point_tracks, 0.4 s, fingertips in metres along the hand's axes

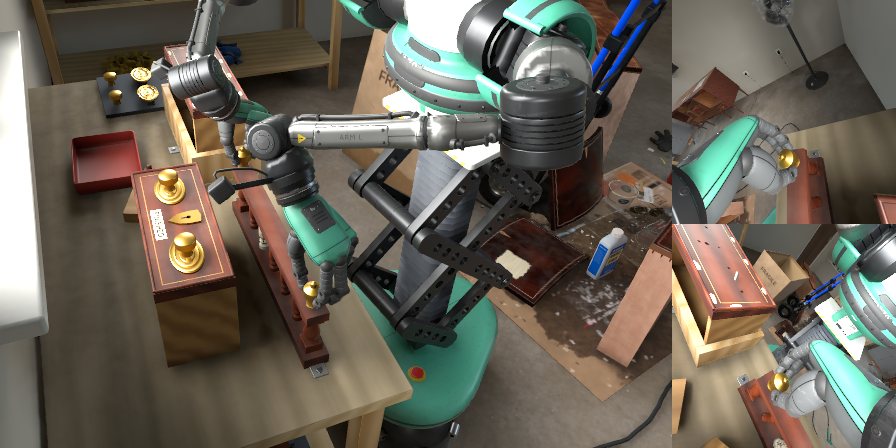R -165 -125 1098, -5 76 65, 58 -51 64, 21, tips 15 27 124, 24 64 125, 6 63 125, -10 43 56, -22 42 51. L -30 93 860, -7 76 65, -71 -49 51, 21, tips 16 -26 124, 24 -63 126, 7 -63 126, -10 -42 57, -22 -41 51. Camera 773, 6 -76 -65
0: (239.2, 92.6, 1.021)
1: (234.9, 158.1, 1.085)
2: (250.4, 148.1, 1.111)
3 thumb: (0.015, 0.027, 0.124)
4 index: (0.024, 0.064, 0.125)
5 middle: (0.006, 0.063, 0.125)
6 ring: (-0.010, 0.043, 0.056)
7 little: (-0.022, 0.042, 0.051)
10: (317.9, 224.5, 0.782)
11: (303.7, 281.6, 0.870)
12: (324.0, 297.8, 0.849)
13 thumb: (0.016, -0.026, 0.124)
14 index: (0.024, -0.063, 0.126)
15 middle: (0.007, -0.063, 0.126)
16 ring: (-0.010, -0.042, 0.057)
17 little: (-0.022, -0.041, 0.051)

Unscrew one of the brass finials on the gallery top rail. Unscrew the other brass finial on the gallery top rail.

0: (239.4, 90.9, 1.018)
1: (238.0, 154.7, 1.087)
2: (246.9, 148.1, 1.105)
3 thumb: (0.016, 0.048, 0.118)
4 index: (0.022, 0.052, 0.121)
5 middle: (0.006, 0.056, 0.122)
6 ring: (-0.011, 0.044, 0.055)
7 little: (-0.021, 0.042, 0.051)
10: (317.0, 221.2, 0.781)
11: (306.3, 282.2, 0.864)
12: (320.6, 291.9, 0.852)
13 thumb: (0.019, -0.047, 0.118)
14 index: (0.022, -0.050, 0.122)
15 middle: (0.006, -0.050, 0.121)
16 ring: (-0.011, -0.042, 0.056)
17 little: (-0.021, -0.040, 0.052)
